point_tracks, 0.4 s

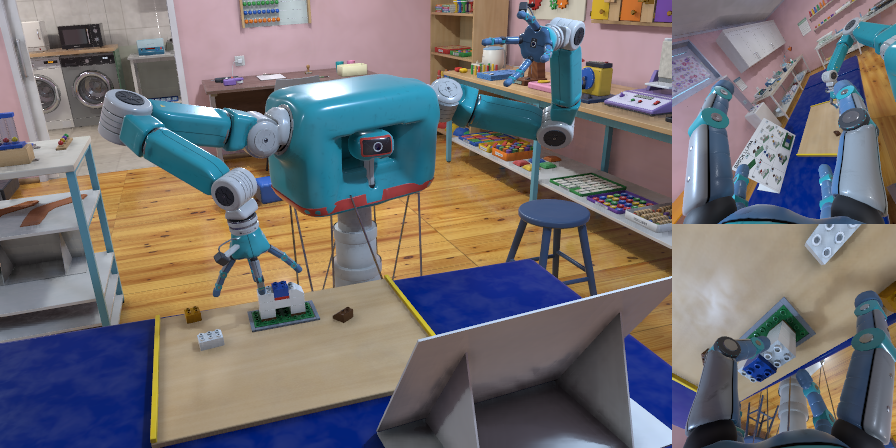R -161 124 1212, 17 90 41, -30 -35 89, 44, tips 0 -29 123, 89 0 114, 0 29 123, -87 0 115. L 385 -375 1251, -74 35 -57, -67 -43 61, 126, tips 0 73 123, 73 0 123, 0 -73 123, -73 0 123. Base. Camera 658, -6 -93 -37
0: (244.7, 231.0, 1.163)
1: (260.8, 289.1, 1.183)
2: (255.2, 275.6, 1.240)
3: (0.000, -0.029, 0.123)
4: (0.089, 0.000, 0.114)
5: (0.000, 0.029, 0.123)
6: (-0.087, 0.000, 0.115)
10: (543.1, 39.6, 1.320)
11: (485.4, 41.1, 1.296)
12: (543.6, 57.6, 1.207)
13: (0.000, 0.073, 0.123)
14: (0.073, 0.000, 0.123)
15: (0.000, -0.073, 0.123)
16: (-0.073, 0.000, 0.123)
base: (0.000, 0.000, 0.000)

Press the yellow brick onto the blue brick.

0: (223.6, 230.4, 1.166)
1: (245.2, 285.8, 1.195)
2: (226.9, 277.2, 1.239)
3: (0.000, -0.029, 0.122)
4: (0.096, 0.000, 0.109)
5: (0.000, 0.030, 0.123)
6: (-0.096, 0.000, 0.109)
10: (543.2, 39.7, 1.321)
11: (485.5, 41.2, 1.296)
12: (543.7, 57.7, 1.208)
